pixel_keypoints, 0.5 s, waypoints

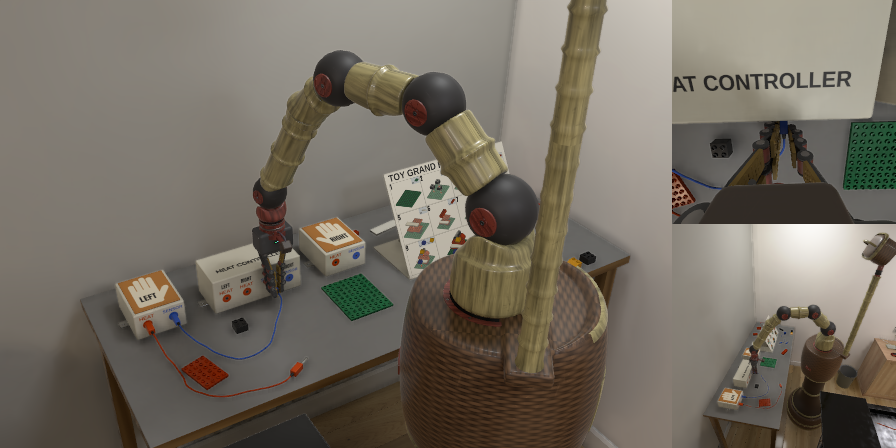R -155 161 1945, 1 86 51, 86 -27 43, 12. Base. Camera 1207, 0 -85 -52

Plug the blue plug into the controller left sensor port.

R435527504433585507440582505 B500500500
